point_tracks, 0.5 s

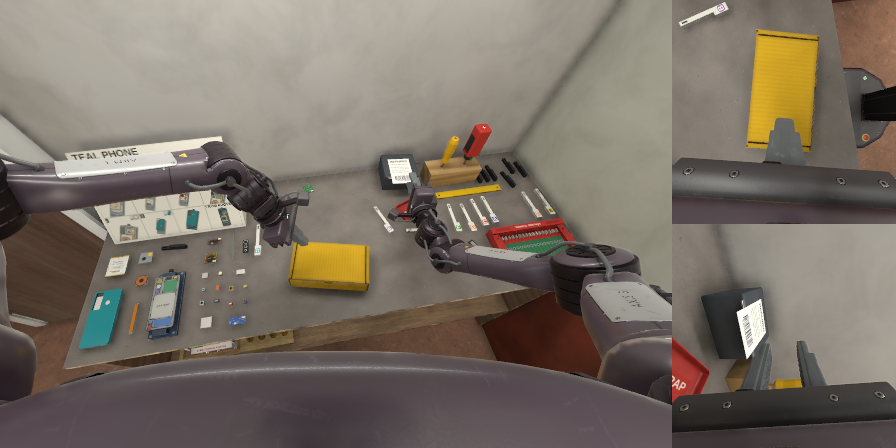R 234 -133 838, -5 -76 65, -1 -65 -76, 28. L -84 42 686, 42 51 75, -7 84 -54, 0. Base. Head 0 57. Camera 1580, 0 -54 -84
0: (420.7, 208.0, 0.760)
1: (409.1, 185.8, 0.856)
2: (412.2, 173.8, 0.819)
10: (273.9, 214.3, 0.597)
11: (301.3, 243.2, 0.681)
12: (302.4, 236.3, 0.692)
base: (0.000, 0.000, 0.000)
head: (0.000, 1.000)

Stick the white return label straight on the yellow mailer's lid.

0: (417.0, 216.2, 0.795)
1: (406.2, 194.1, 0.891)
2: (409.2, 182.9, 0.855)
10: (277.4, 224.1, 0.632)
11: (303.0, 250.5, 0.716)
12: (304.0, 243.8, 0.727)
head: (0.002, 1.000)
